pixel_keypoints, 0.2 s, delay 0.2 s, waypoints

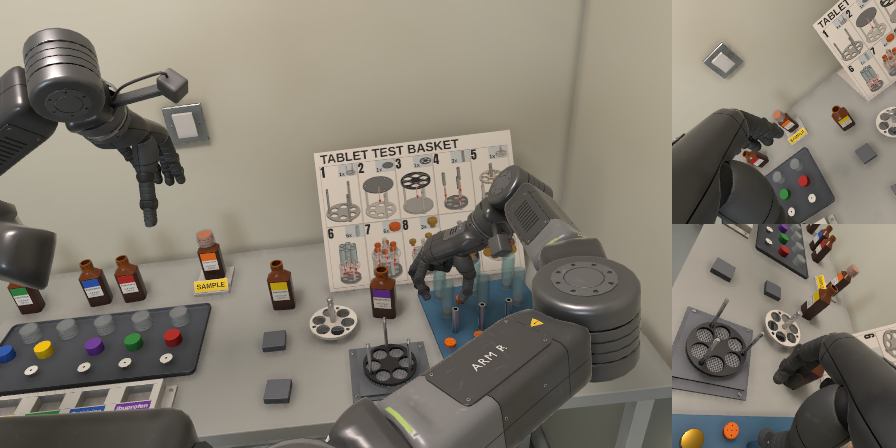R 184 118 920, 7 84 53, -95 -11 30, 46, tips 15 15 125, 24 73 125, 6 78 125, -10 40 66, -22 39 60. L -234 -39 727, 12 85 51, -2 52 -85, 96, tips 15 12 123, 21 -106 124, 4 -106 125, -13 -107 122, -28 -104 102. Base. Camera 721, -11 -85 -51

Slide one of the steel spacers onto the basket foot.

R650516542654604542630592542t500512500i500493500m500489500r499501499l500500501 L301330500315489499340428500 B500500500
